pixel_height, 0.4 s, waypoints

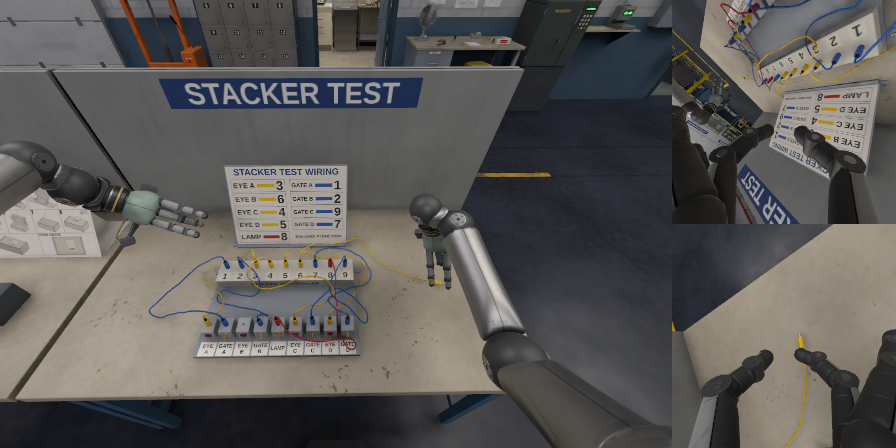R 333 626 491, 50 86 8, -33 27 -90, 24, tips 0 -22 145, 23 103 129, 0 20 147, -23 102 130. L -364 475 477, 72 65 22, -62 49 61, 23, tips 0 21 145, 23 -102 129, 0 -19 147, -23 -99 133. Base. Head 0 45. Camera 790, 0 71 70, 100 0 0

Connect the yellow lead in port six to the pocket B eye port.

R433278027466475483499t500500500i500500500m500501500r500501499 L194221314500500500501t500500500i500500500m500500500r500497497 B500500500
